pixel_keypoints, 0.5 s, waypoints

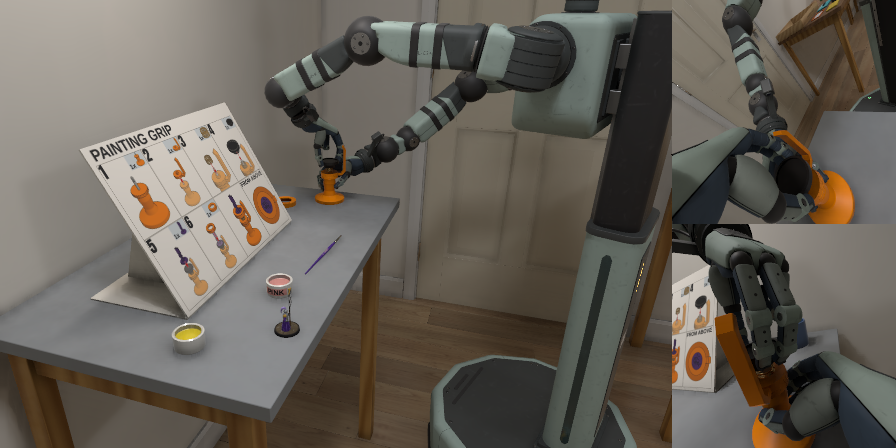R -16 -102 1286, -34 72 -61, -93 -17 32, 24, tips 13 21 104, 17 58 105, 4 57 105, -10 56 102. L -16 -160 1258, 11 95 29, -73 27 -63, 43, tips 13 -11 104, 21 -66 106, 6 -66 106, -8 -36 47. Base. Camera 1258, 0 -92 -40

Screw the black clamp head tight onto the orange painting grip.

R508400502499446505489443501t500522493i499487496m500494498r499497500 L484332492493409492493397512t500504500i500495500m500495500r500501504 B500500500
